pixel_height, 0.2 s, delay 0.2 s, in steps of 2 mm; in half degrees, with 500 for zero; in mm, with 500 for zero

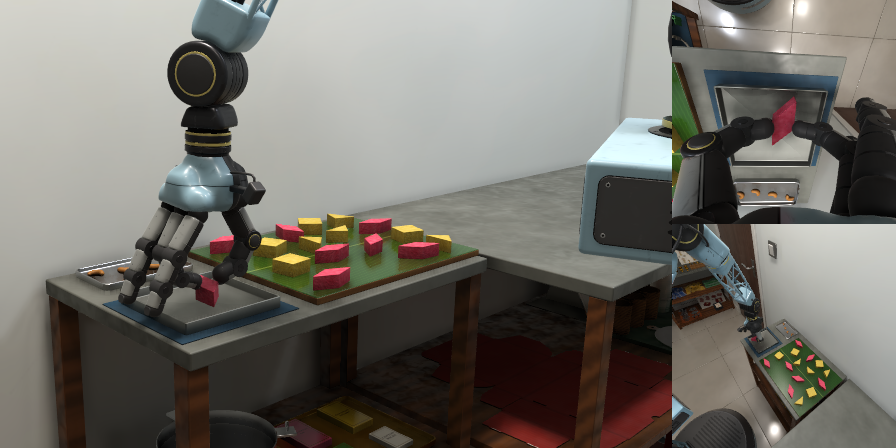R -166 344 1032, -2 100 -3, -71 -3 -71, 21, tips 0 -24 158, 30 101 174, 0 20 160, -30 101 174. Camera 1174, 1 24 97, 100 -2 0

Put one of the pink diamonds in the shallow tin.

R206290409500500500485t500505498i500500500m500492497r500500500
